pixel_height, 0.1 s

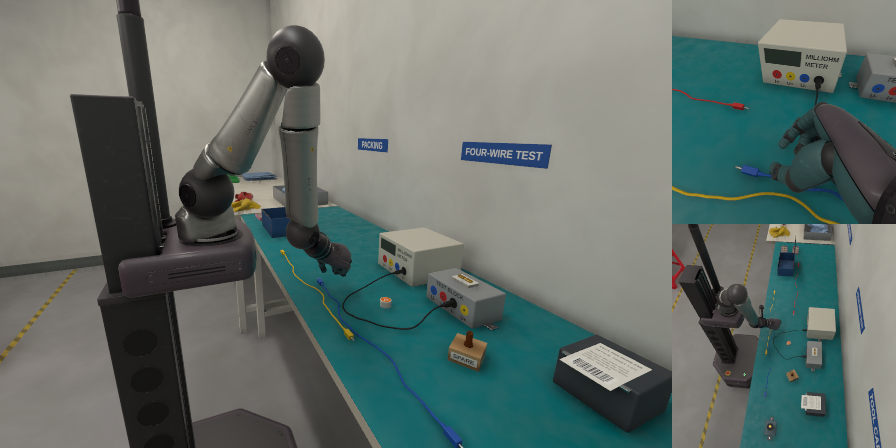R -14 374 868, -20 81 55, 94 0 35, 10, tips 15 29 124, 15 65 126, 6 43 74, -10 40 66, -21 39 60. Base. Camera 444, 0 27 96, 100 -1 0

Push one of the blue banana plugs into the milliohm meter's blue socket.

R324271053500491500499t500500500i500500500m500500500r500500499l500500500 B500500500
